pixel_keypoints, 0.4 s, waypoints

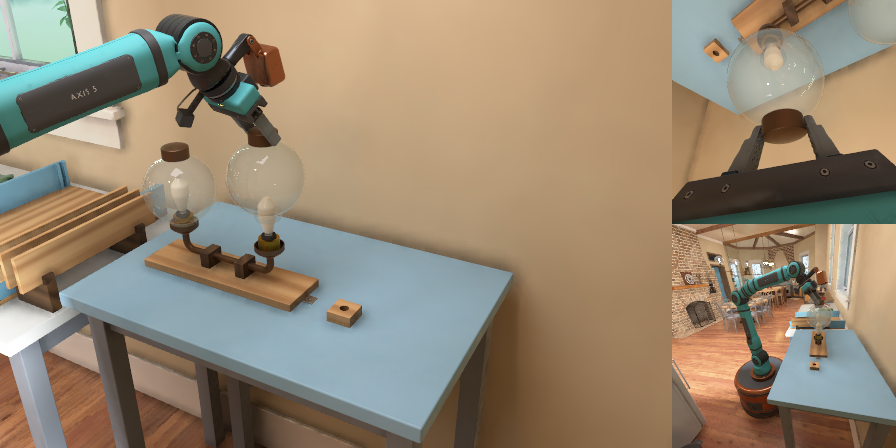R -135 -164 1156, 43 53 73, -70 -31 64, 55. Base. Camera 698, -1 -90 -44

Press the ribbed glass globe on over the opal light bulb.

R390326513438395515415384509 B500500500
